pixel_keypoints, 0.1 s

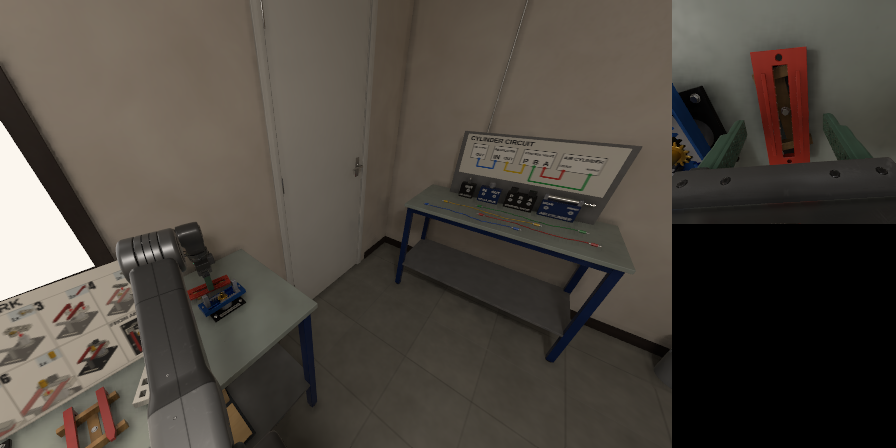R -519 230 942, 0 87 49, -63 -38 68, 84. Base. Camera 713, 0 -87 -49

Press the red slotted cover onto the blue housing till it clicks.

R363548500375594500369573500 B500500500
